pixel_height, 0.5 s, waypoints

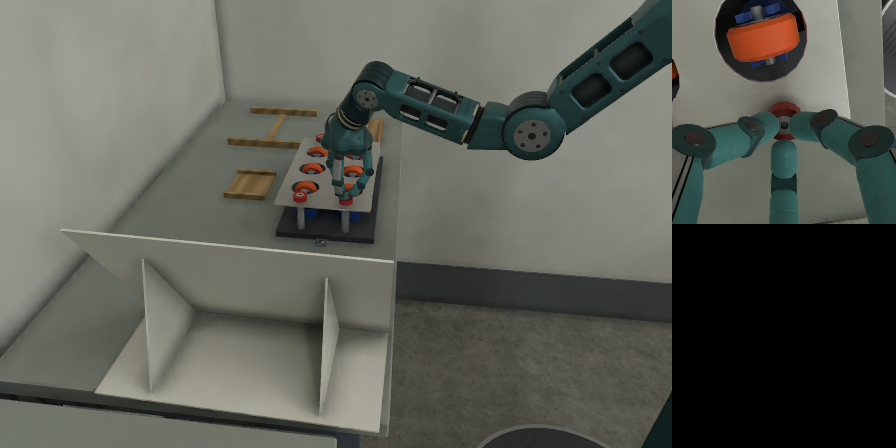R 23 516 918, 0 100 0, 62 0 -79, 10, tips 0 -13 153, 11 7 153, -11 7 153. Base. Camera 632, 0 55 84, 100 -1 0

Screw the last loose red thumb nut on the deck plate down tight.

R345195100500533499501t500500500i501500500m500500500 B500500500
